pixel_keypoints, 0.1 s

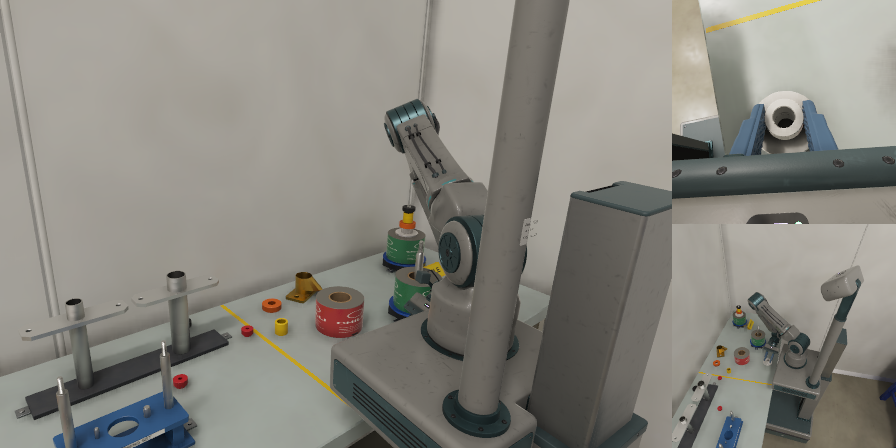R 144 274 1096, -67 73 -11, -47 -31 83, 36. Base. Camera 654, 4 -94 -33

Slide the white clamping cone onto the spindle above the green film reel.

R599622500569689507559675494 B500500500
